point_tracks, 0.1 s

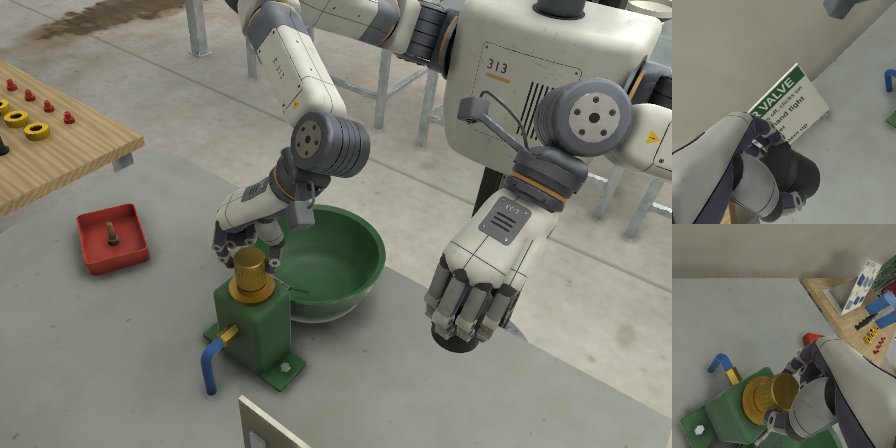R -120 54 741, -4 75 66, -99 -11 6, 26, tips 15 19 125, 14 75 126, 7 45 64, -10 43 57, -22 42 51. L 133 87 575, -4 76 65, 72 -43 55, 47, tips 15 -13 124, 21 -75 125, 4 -76 125, -12 -68 122, -28 -70 110. Base. Camera 1508, 5 -76 -65
0: (242.5, 193.6, 0.663)
1: (265.0, 263.8, 0.740)
2: (232.4, 260.1, 0.743)
3: (0.015, 0.019, 0.125)
4: (0.014, 0.075, 0.126)
5: (0.007, 0.045, 0.064)
6: (-0.010, 0.043, 0.057)
7: (-0.022, 0.042, 0.051)
10: (483.8, 219.1, 0.497)
11: (476.6, 288.2, 0.593)
12: (439.5, 320.4, 0.557)
13: (0.015, -0.013, 0.124)
14: (0.021, -0.075, 0.125)
15: (0.004, -0.076, 0.125)
16: (-0.012, -0.068, 0.122)
17: (-0.028, -0.070, 0.110)
base: (0.000, 0.000, 0.000)

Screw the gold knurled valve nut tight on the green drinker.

0: (242.3, 193.0, 0.662)
1: (266.1, 257.2, 0.748)
2: (230.2, 266.1, 0.732)
3: (0.015, 0.015, 0.124)
4: (0.015, 0.077, 0.126)
7: (-0.021, 0.041, 0.052)
10: (484.4, 218.9, 0.496)
11: (473.0, 291.6, 0.588)
12: (444.4, 316.5, 0.560)
13: (0.016, -0.039, 0.119)
14: (0.019, -0.061, 0.123)
15: (0.005, -0.066, 0.123)
16: (-0.012, -0.067, 0.121)
